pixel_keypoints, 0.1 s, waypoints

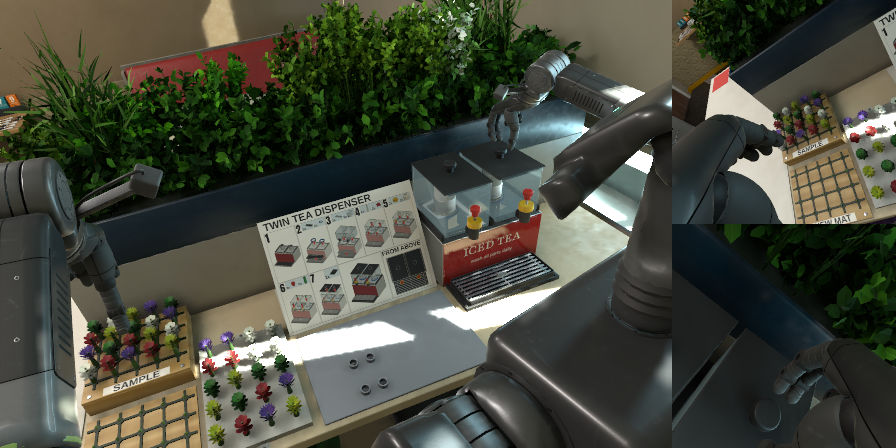R 429 -214 1147, 13 81 56, -33 -50 80, 41, tips 15 19 124, 24 75 125, 6 74 125, -10 40 66, -21 39 59. L -279 91 564, 13 82 56, 51 43 -74, 96, tips 15 12 123, 21 -106 124, 4 -106 125, -13 -107 122, -28 -104 102. Base. Camera 1670, -13 -82 -56

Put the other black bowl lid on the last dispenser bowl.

R677298467683377462664361475t501490500i500510500m500511500r500500500l500500500 L235489500 B501500500
